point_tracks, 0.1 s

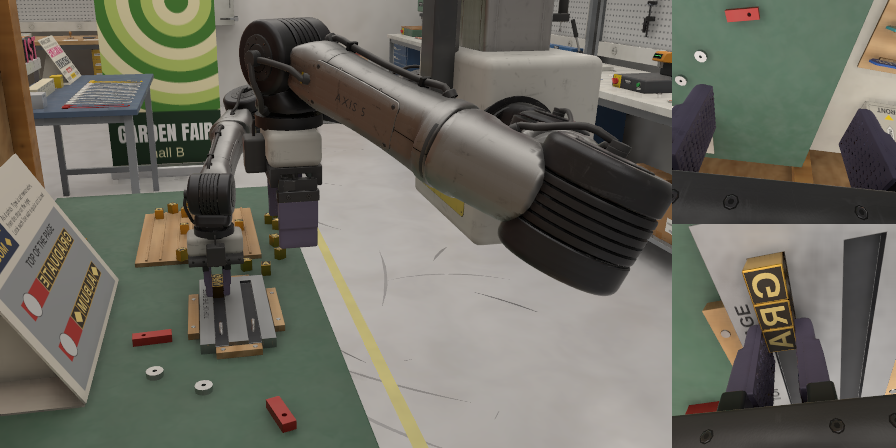R -213 112 1211, 0 94 33, 98 -7 19, 19. L -48 -6 730, 0 94 34, 19 33 -92, 94. Base. Camera 551, 0 -94 -34
0: (212.8, 222.3, 1.171)
1: (205.8, 286.0, 1.207)
2: (227.8, 284.2, 1.215)
10: (287.8, 107.4, 0.689)
11: (298.0, 236.1, 0.677)
12: (284.2, 201.9, 0.782)
base: (0.000, 0.000, 0.000)

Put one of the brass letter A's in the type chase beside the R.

0: (212.7, 222.0, 1.172)
1: (201.7, 285.9, 1.207)
2: (231.5, 283.5, 1.217)
10: (287.4, 107.4, 0.690)
11: (297.6, 236.0, 0.678)
12: (283.9, 201.8, 0.783)
